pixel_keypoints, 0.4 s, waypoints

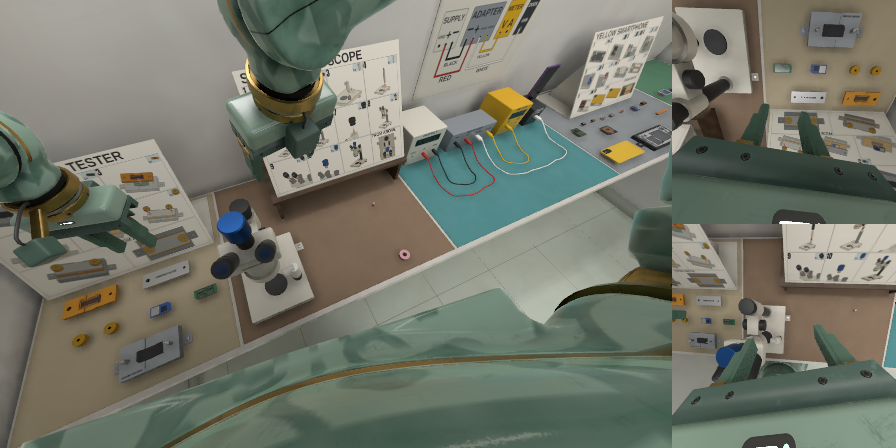R -80 -99 345, -23 26 94, 78 -53 33, 80. L -360 33 398, -1 51 86, -98 18 -11, 41. Base. Camera 606, 0 -52 -85

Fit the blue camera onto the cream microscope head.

R466303531433416524485375520 L228467500 B500500500
